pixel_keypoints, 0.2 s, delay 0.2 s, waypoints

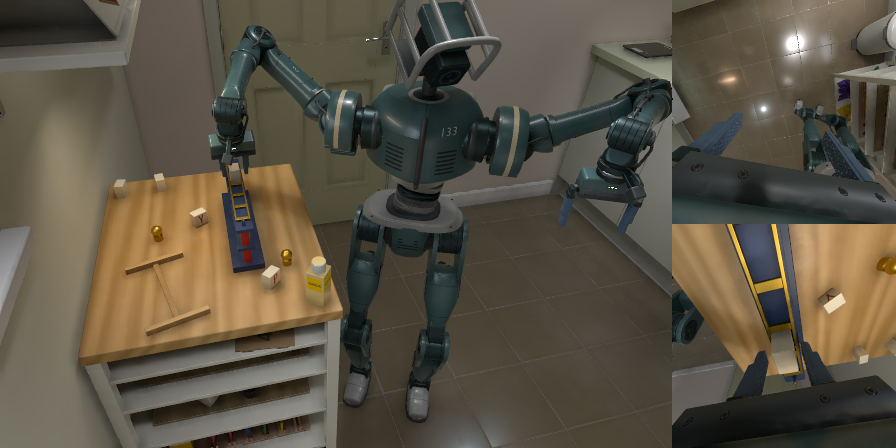R -270 -144 1325, -9 58 81, -96 16 -22, 46. L 550 -2 1064, -2 79 61, -98 -14 15, 110. Base. Camera 1845, 2 -79 -61

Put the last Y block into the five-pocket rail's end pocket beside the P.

R384348477402399476376402479 L773426500 B500500500
